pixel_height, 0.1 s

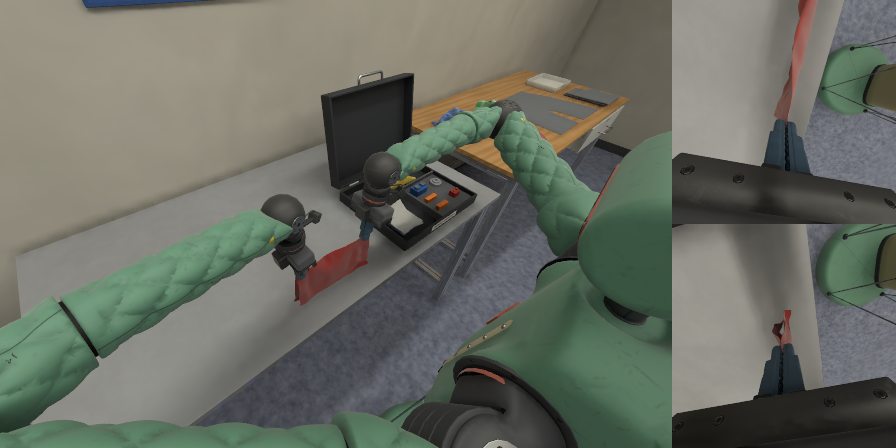R 105 606 594, -10 99 -8, 64 0 -77, 2. L -66 605 454, 11 99 8, 64 -1 -77, 2. Base. Camera 772, 3 69 72, 100 -4 0

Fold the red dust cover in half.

R364234166500500500498 L299272167500500500498 B500500500
